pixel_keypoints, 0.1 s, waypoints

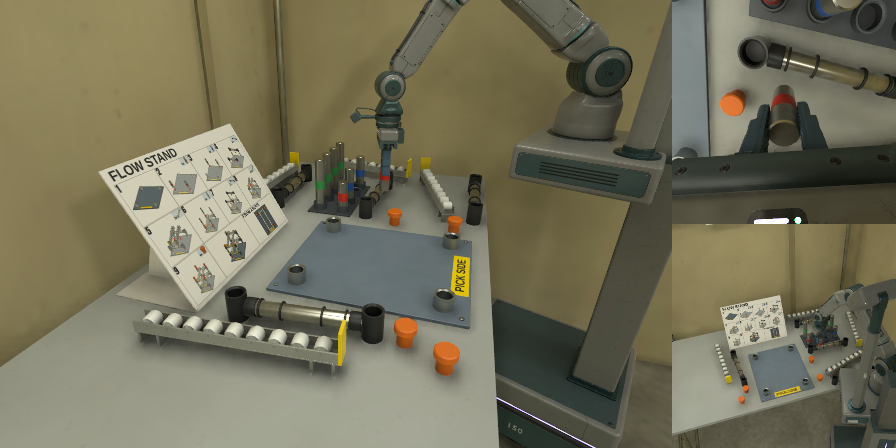R 138 -154 1126, 0 90 43, 2 -43 90, 27. Base. Camera 1227, 0 -90 -43

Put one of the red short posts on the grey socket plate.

R575366426572436440570432419 B500500500
